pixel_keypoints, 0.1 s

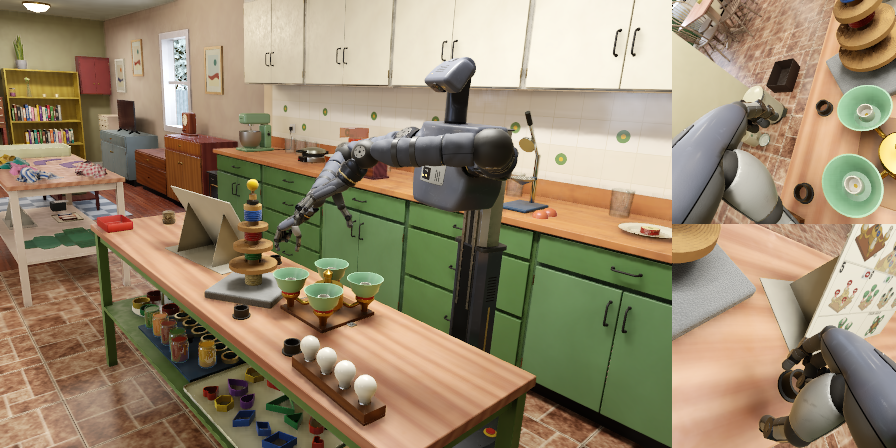R -185 92 1900, -3 97 25, -100 -3 0, 36, tips 15 11 124, 15 82 126, 6 44 74, -10 40 66, -22 39 60. L -32 0 1349, -4 97 25, 99 7 -14, 96, tips 15 22 117, 21 -116 118, 4 -117 119, -12 -117 116, -28 -112 97. Base. Camera 663, 3 -97 -26

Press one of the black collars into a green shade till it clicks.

R444491519452536517435534520t500500500i500500500m500500500r500500500l500499500 L489433500t501500500i500500500m500500500r500500500l500498498 B500500500
